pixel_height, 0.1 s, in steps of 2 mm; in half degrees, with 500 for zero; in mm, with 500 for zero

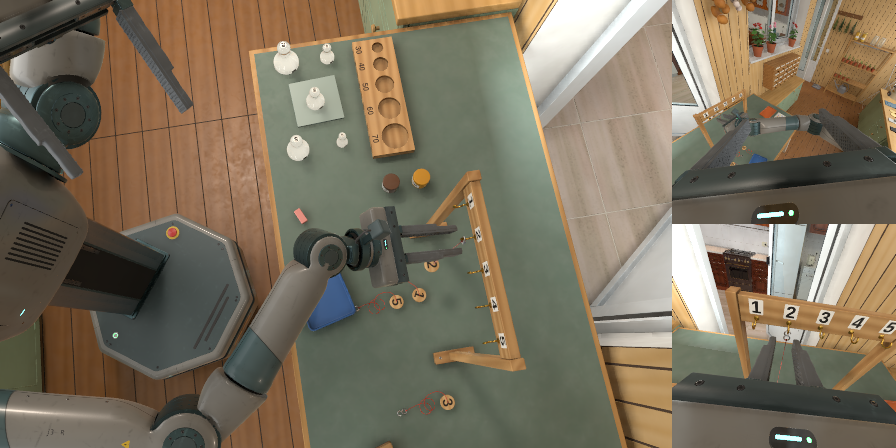R 205 921 172, 89 42 15, 17 0 -99, 30. L -224 526 218, 52 45 -73, -68 -31 -67, 128. Camera 2104, 0 98 22, 100 0 0

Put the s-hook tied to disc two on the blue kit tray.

R456241590500500500500 L128131789500500500500
